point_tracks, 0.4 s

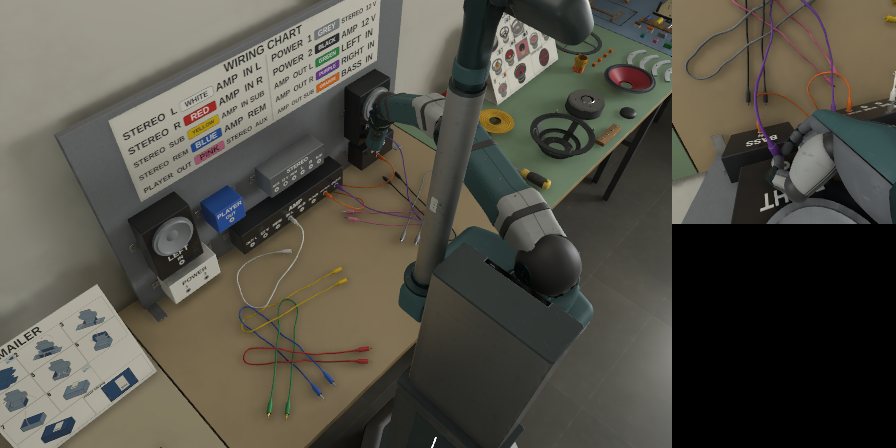R 124 -281 1741, 2 -34 94, -29 90 33, 1, tips 23 34 107, 19 56 107, 7 45 63. Base. Camera 1326, 0 -64 -77
0: (377.0, 140.1, 1.628)
1: (375.9, 129.2, 1.737)
2: (373.8, 135.6, 1.744)
3: (0.023, 0.034, 0.107)
4: (0.019, 0.056, 0.107)
5: (0.007, 0.045, 0.063)
base: (0.000, 0.000, 0.000)

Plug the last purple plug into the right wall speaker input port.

0: (374.5, 137.8, 1.629)
1: (373.6, 127.2, 1.739)
2: (371.5, 133.4, 1.745)
3: (0.020, 0.056, 0.092)
4: (0.023, 0.038, 0.096)
